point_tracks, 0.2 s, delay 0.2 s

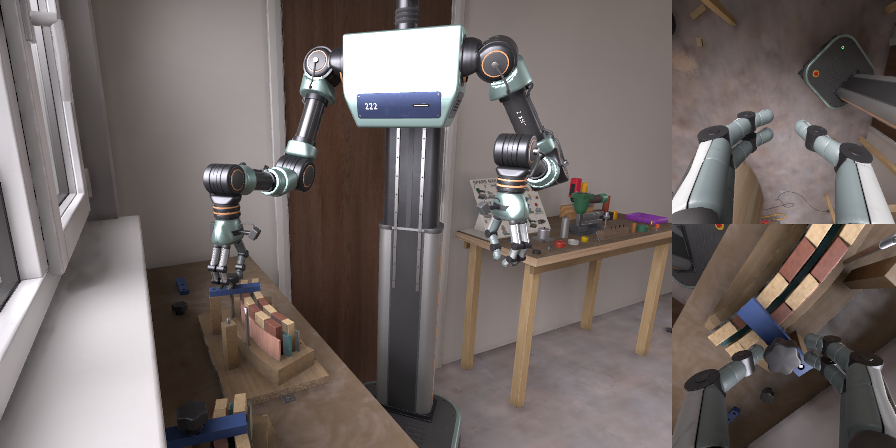R -245 127 987, 1 97 25, -33 24 -91, 44, tips 0 -31 145, 12 30 146, -12 30 147. L 375 73 932, 0 97 25, -33 -24 91, 23, tips 0 21 145, 12 -19 146, -12 -19 146. Base. Camera 1320, -1 -97 -25
0: (227.4, 227.9, 0.957)
1: (238.5, 272.4, 1.016)
2: (223.3, 281.9, 0.957)
3: (0.000, -0.031, 0.145)
4: (0.012, 0.030, 0.146)
5: (-0.012, 0.030, 0.147)
10: (508.7, 202.9, 0.902)
11: (496.6, 252.6, 0.952)
12: (510.1, 258.6, 0.913)
13: (0.000, 0.021, 0.145)
14: (0.012, -0.019, 0.146)
15: (-0.012, -0.019, 0.146)
base: (0.000, 0.000, 0.000)

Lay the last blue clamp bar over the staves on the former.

0: (223.9, 212.9, 0.959)
1: (233.9, 259.0, 1.012)
2: (221.1, 265.9, 0.966)
3: (0.000, -0.021, 0.143)
4: (0.012, 0.023, 0.145)
5: (-0.012, 0.022, 0.145)
10: (508.5, 202.9, 0.902)
11: (496.4, 252.6, 0.953)
12: (510.2, 258.7, 0.912)
13: (0.000, 0.022, 0.145)
